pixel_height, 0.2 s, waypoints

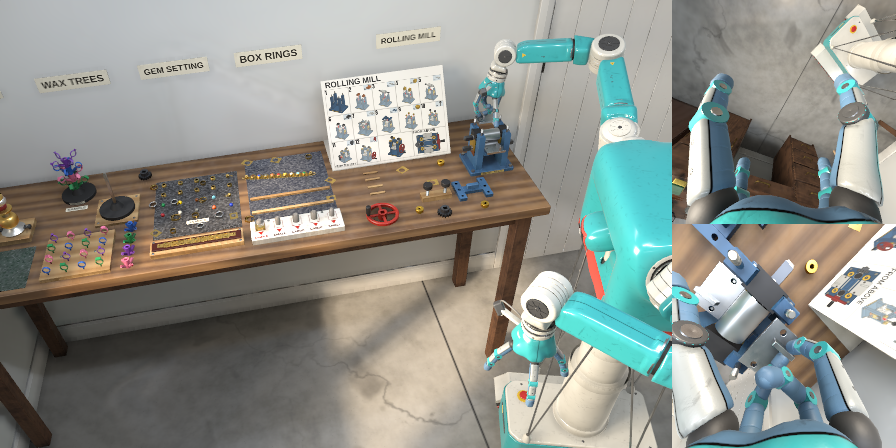R 434 1089 1728, -22 97 -6, -18 2 98, 70, tips 0 -101 104, 12 0 123, 0 -17 79, -2 0 118. L 324 1024 692, -1 100 0, 13 0 99, 126, tips 0 73 123, 73 0 123, 0 -73 123, -73 0 123. Base. Camera 1252, -3 67 74, 100 5 0

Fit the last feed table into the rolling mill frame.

R481118141500500501499t500501501i484500491m500500500r515500487 L525368227 B500500500
